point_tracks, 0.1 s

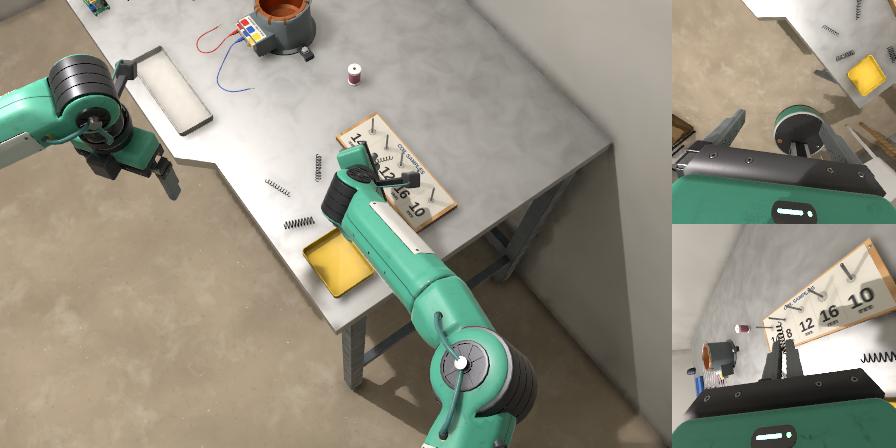R 66 -111 1190, 22 -35 91, 35 90 26, 7. L -296 -68 962, 2 42 91, 93 32 -17, 110. Camera 1131, -2 -42 -91
0: (358.6, 181.3, 1.080)
1: (368.4, 155.7, 1.186)
2: (373.4, 169.4, 1.193)
10: (109.3, 133.4, 0.854)
11: (175.5, 191.0, 0.951)
12: (98.7, 164.6, 0.973)

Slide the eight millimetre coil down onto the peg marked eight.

0: (355.0, 183.6, 1.087)
1: (367.6, 153.4, 1.188)
2: (374.7, 164.5, 1.193)
10: (110.0, 133.7, 0.854)
11: (176.1, 191.2, 0.951)
12: (99.2, 164.7, 0.974)
